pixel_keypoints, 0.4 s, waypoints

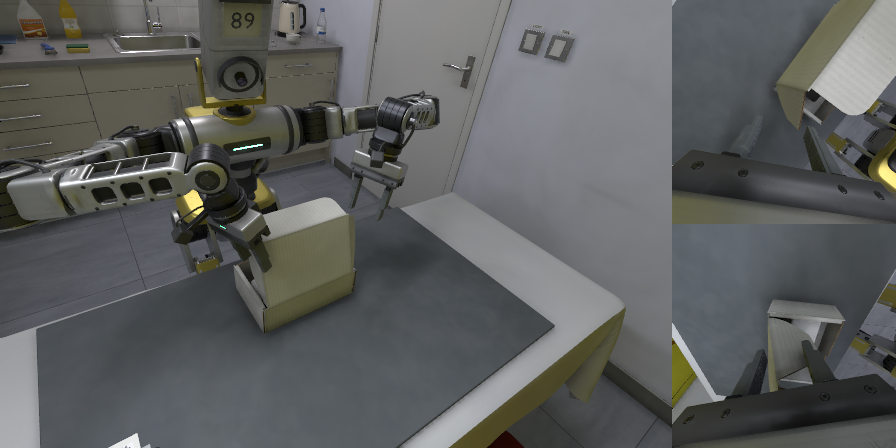R -155 67 690, 18 72 67, -78 -30 54, 49. L 66 -35 813, -25 88 41, -85 -40 35, 58. Base. Camera 1412, 8 -80 -59

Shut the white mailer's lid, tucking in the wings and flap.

R395481500429560503408542498 L562405488531466509551493478 B500500500
